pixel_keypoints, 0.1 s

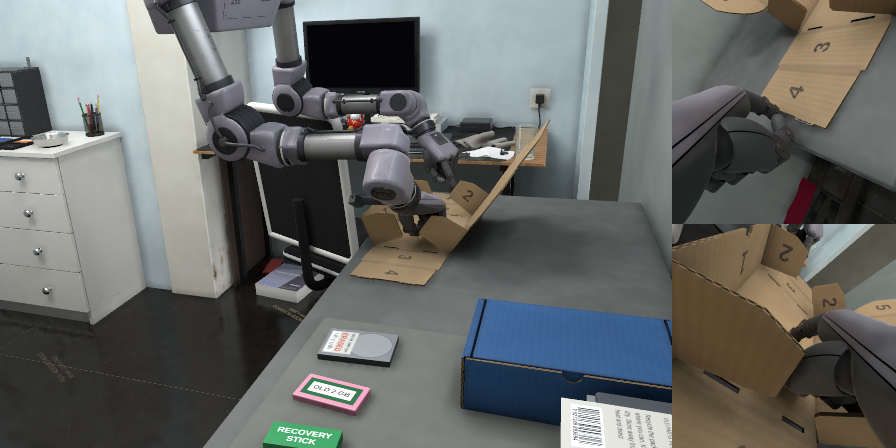R 175 42 1178, 27 88 38, 46 -47 76, 0, tips 33 78 95, 27 112 121, 5 40 64, -11 38 59, -27 36 54. L 268 -99 1533, 12 91 39, -60 -25 76, 0, tips 33 -78 95, 26 -110 122, 5 -40 64, -11 -38 59, -27 -36 54. Base. Camera 1297, -5 -94 -34

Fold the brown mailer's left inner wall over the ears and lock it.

R573449500584534500588527500t500500500i500500499m500500500r500500500l500500500 L599375500599440500604443500t500499500i500499500m500500500r500500500l500500500 B500495500
